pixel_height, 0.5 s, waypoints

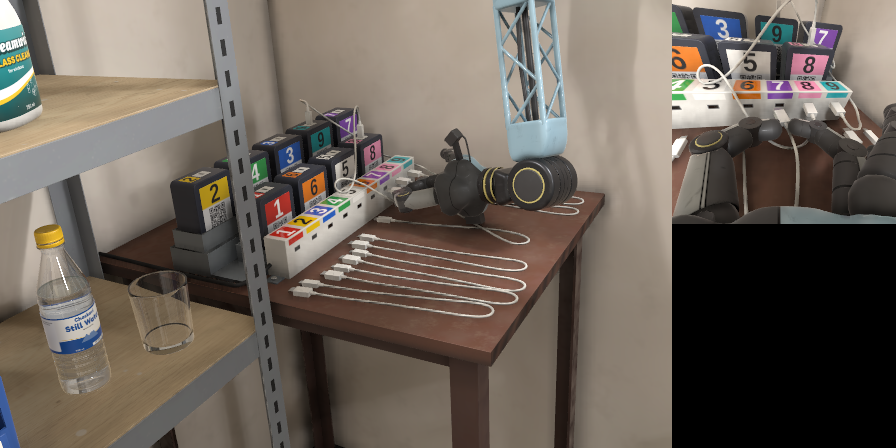R 89 443 1230, -71 22 66, 67 -4 74, 7, tips 0 -15 156, 30 125 156, 0 15 164, -30 126 155. Base. Camera 484, -3 37 93, 100 9 0

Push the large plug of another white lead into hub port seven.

R403188044498508501493t500515490i500500500m500472480r500500500 B500500500
